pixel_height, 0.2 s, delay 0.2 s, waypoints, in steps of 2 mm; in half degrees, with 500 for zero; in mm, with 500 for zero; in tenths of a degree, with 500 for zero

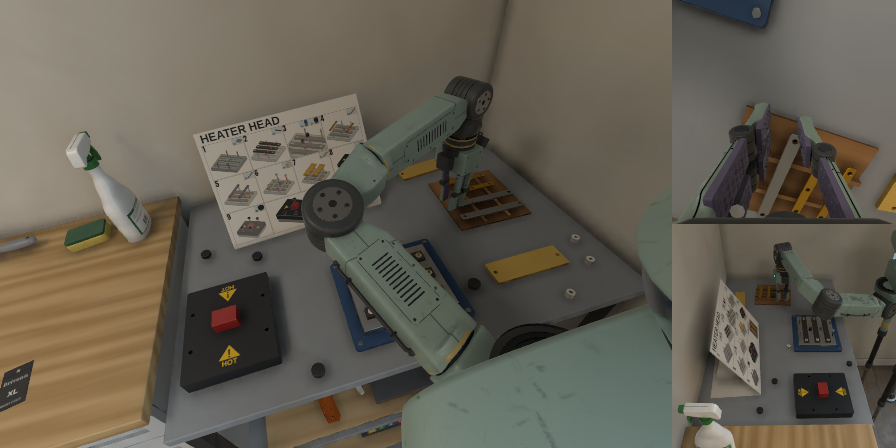R 220 530 608, 0 100 -1, -52 1 85, 25. Base. Camera 1459, -8 69 72, 99 11 0

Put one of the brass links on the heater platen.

R467181457502528499500 B500500500
